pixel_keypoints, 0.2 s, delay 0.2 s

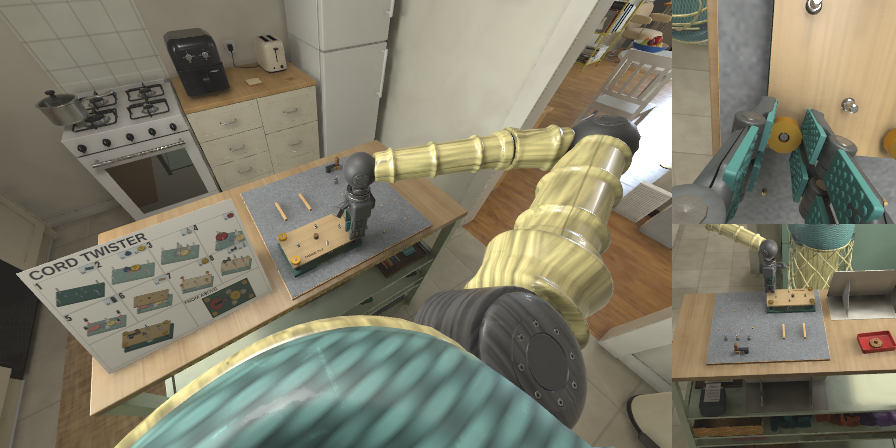R 60 17 777, 0 65 76, -33 -72 61, 23. Base. Head -36 50. Camera 1593, 0 -65 -76

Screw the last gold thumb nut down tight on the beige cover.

R520465500516509509519503490 B500500500
